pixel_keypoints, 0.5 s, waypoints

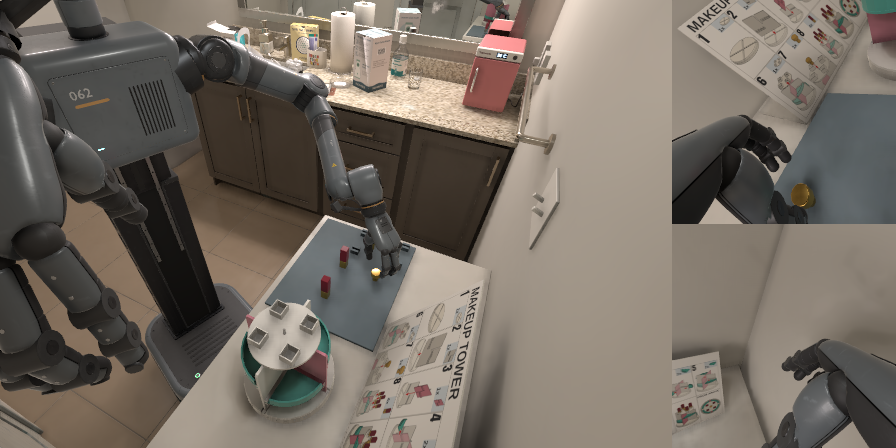R -147 34 239, 12 60 79, 24 76 -61, 96, tips 17 -13 122, 29 106 123, 6 107 125, -18 107 121. L 109 104 916, -4 75 66, -56 -57 61, 51, tips 16 -13 123, 27 -80 125, 6 -80 124, -13 -40 66. Camera 769, 3 -74 -68

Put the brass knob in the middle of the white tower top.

R124364500 L544521527532558519546578530t500492500i499509500m500508500r500500499
